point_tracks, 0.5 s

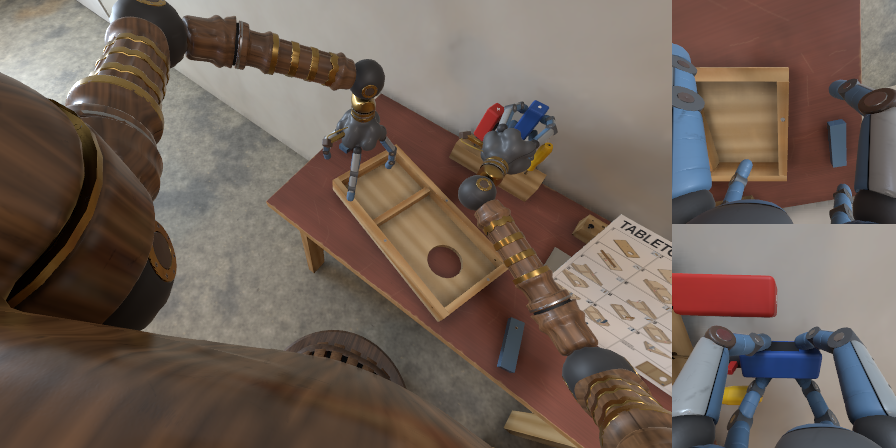R 506 -268 848, 63 -69 35, 55 8 -83, 56, tips 0 -38 177, 36 -2 177, -3 37 177, -38 1 177. L 67 -194 965, 0 45 89, -98 -17 8, 165, tips 0 93 179, 144 0 159, 0 -91 179, -143 0 160. Base. Camera 877, 0 -44 -90
0: (506.6, 149.4, 0.806)
1: (512.1, 124.0, 0.880)
2: (542.4, 118.8, 0.817)
3: (0.000, -0.038, 0.177)
4: (0.036, -0.002, 0.177)
5: (-0.003, 0.037, 0.177)
6: (-0.038, 0.001, 0.177)
10: (360.2, 130.2, 0.857)
11: (327.3, 153.7, 0.973)
12: (388.0, 163.1, 0.957)
13: (0.000, 0.093, 0.179)
14: (0.144, 0.000, 0.159)
15: (0.000, -0.091, 0.179)
16: (-0.143, 0.000, 0.160)
base: (0.000, 0.000, 0.000)

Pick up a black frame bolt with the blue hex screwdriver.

0: (523.3, 143.9, 0.722)
1: (540.7, 119.8, 0.783)
2: (568.0, 116.7, 0.730)
3: (0.000, -0.014, 0.165)
4: (0.005, 0.008, 0.160)
5: (0.005, 0.003, 0.159)
6: (-0.003, -0.006, 0.158)
10: (360.3, 130.2, 0.857)
11: (332.5, 154.5, 0.971)
12: (382.7, 162.3, 0.958)
13: (0.000, 0.080, 0.179)
14: (0.146, 0.000, 0.158)
15: (0.000, -0.070, 0.179)
16: (-0.146, 0.000, 0.157)
